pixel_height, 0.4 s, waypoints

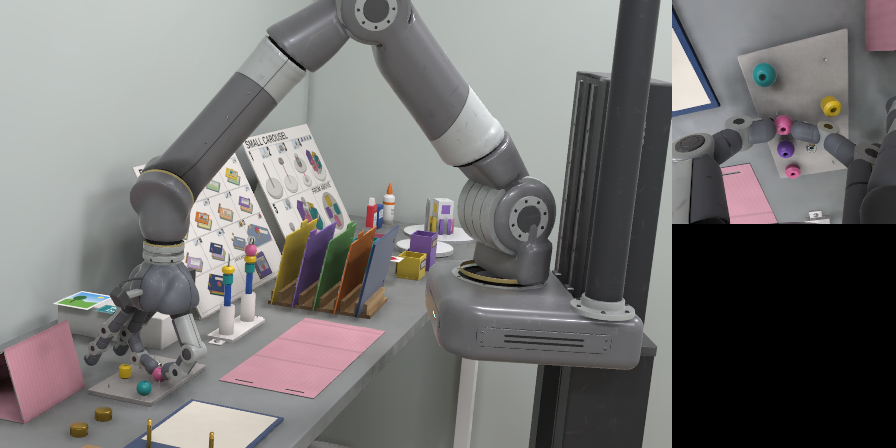R -227 559 1496, 0 100 0, -82 0 57, 14, tips 0 -20 158, 30 113 166, 0 17 160, -30 114 165. Camera 580, 1 21 98, 100 -7 0

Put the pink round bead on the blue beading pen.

R166345058500495500486t500504498i500490506m500495498r500487508
